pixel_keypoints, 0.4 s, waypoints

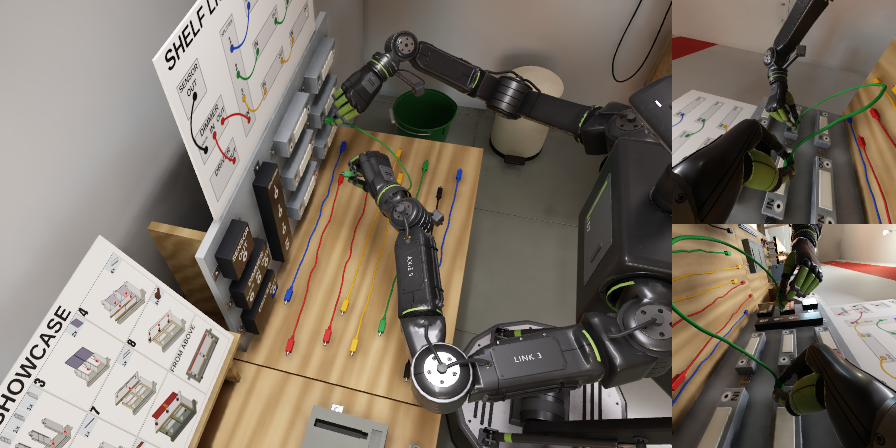R 0 -249 1262, -70 44 56, -23 61 -76, 0, tips 17 37 124, 17 59 126, 6 45 63, -10 43 55, -22 42 50. L 39 -107 1150, -62 1 78, -11 99 -10, 1, tips 15 -37 124, 16 -59 126, 6 -45 63, -10 -43 56, -22 -42 51. Base. Camera 1066, -5 -60 -80

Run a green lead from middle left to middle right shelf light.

R535299501499339501497345501t502531485i505468483m500500500r500500500l501499501 L556417500516430500517420500t502484494i503516494r499500500l500500500 B500500500
